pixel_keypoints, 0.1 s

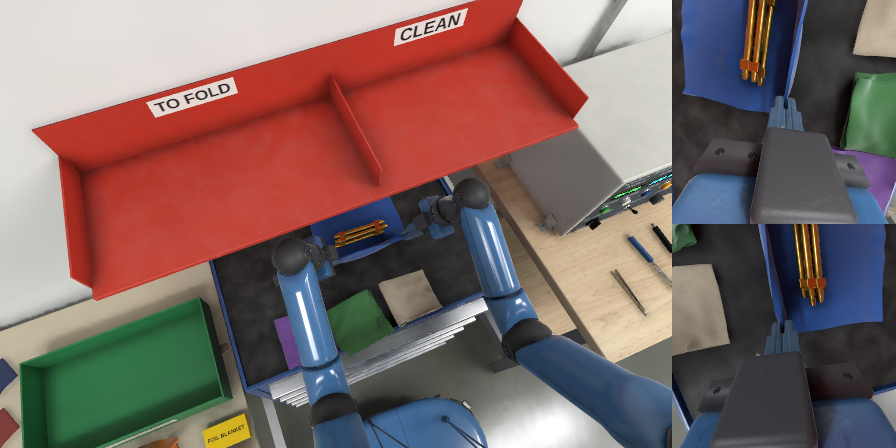R 186 24 1027, -44 38 82, -34 -91 24, 4. L -11 91 999, 34 12 93, 33 91 -24, 4. Base. Camera 991, -2 -44 -90

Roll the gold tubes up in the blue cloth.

R602478501571509501569500498 L473545500494551501492541499 B500500500
